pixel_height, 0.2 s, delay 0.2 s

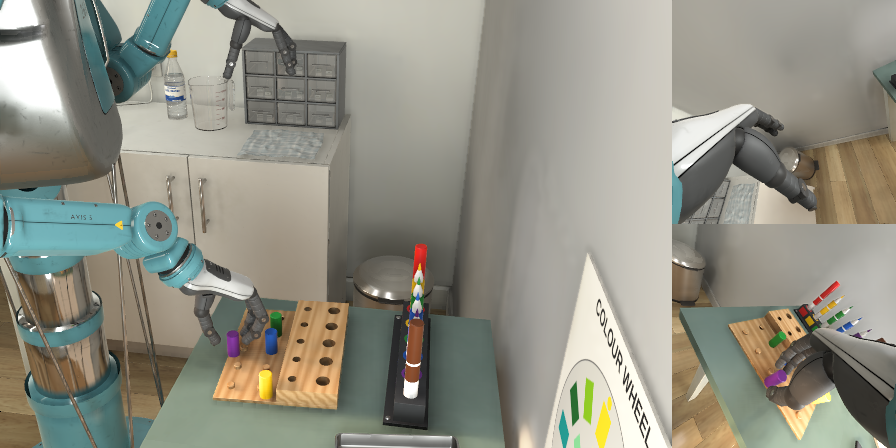R -147 590 792, 0 100 0, 97 0 26, 29, tips 16 25 124, 24 69 125, 7 69 125. L -134 290 1189, 0 100 0, -94 0 -33, 96, tips 15 12 123, 21 -106 124, 4 -106 125. Base. Camera 630, 1 45 89, 100 -2 0

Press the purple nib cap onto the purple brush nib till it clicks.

R229334041500500500479t500508500i500492500m500492500
